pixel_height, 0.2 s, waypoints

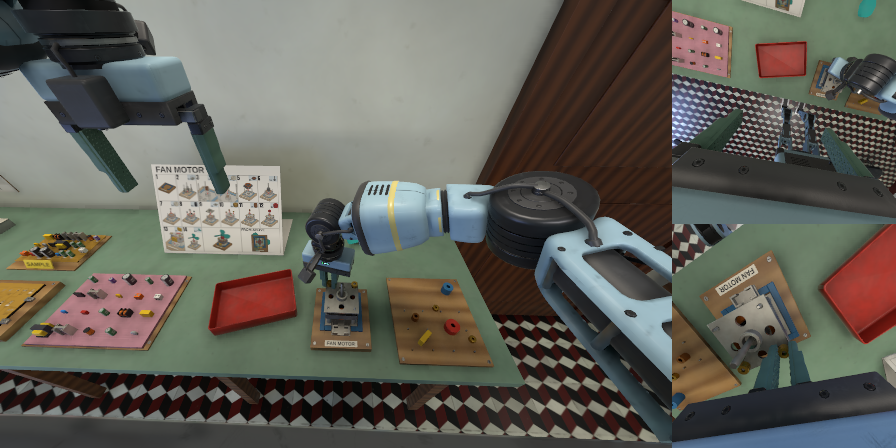R -16 499 329, 0 100 -1, -96 0 27, 14. L -201 145 239, 0 100 0, 100 0 -3, 110. Base. Head 2 42. Camera 608, 0 67 74, 100 0 0

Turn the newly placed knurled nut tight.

R328281109500556500495 L170180463 B500500500
